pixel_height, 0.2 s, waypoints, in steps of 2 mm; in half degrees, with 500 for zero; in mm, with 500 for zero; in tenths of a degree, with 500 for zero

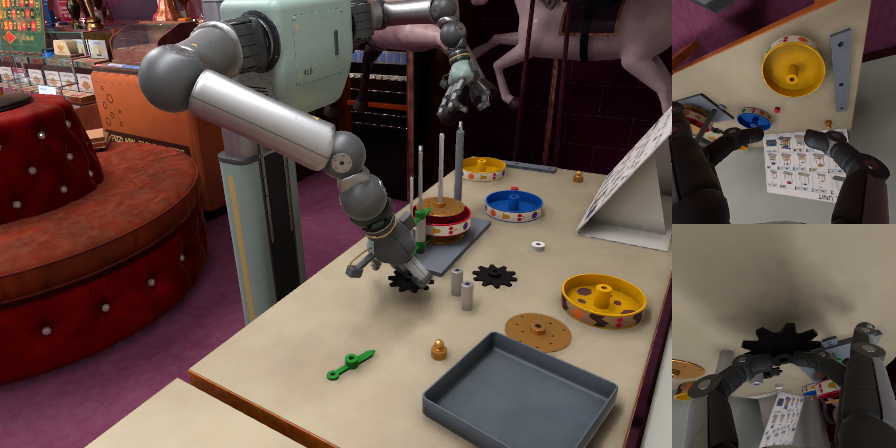R 109 542 884, 37 87 33, -57 -7 82, 18, tips 0 -20 129, 23 85 143, 0 16 131, -23 78 145. L 374 403 1552, 19 86 -47, 87 7 49, 41, tips 0 30 129, 23 -103 129, 0 -29 130, -23 -103 129. Base. Camera 1385, -3 43 90, 100 6 0

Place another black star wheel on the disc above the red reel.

R410253444500500500486t500513493i500502499m500478486r500498501 L473110491500501500501t500500500i500500500m500500500r500501501 B500500500
